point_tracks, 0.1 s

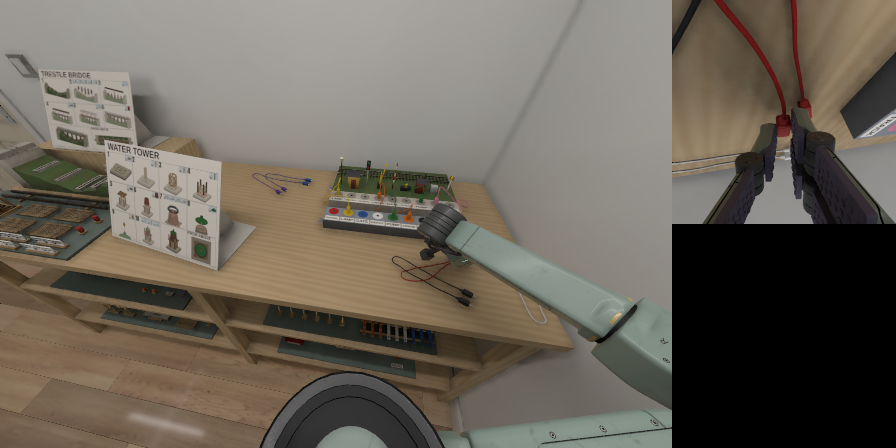R 359 92 615, 61 36 70, -12 -84 53, 11. Base. Camera 532, 0 -73 -68
0: (455.3, 243.6, 0.531)
1: (468.1, 261.8, 0.607)
2: (463.3, 251.5, 0.623)
base: (0.000, 0.000, 0.000)

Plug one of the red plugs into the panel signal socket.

0: (455.8, 224.8, 0.499)
1: (464.1, 251.5, 0.575)
2: (462.1, 244.7, 0.586)
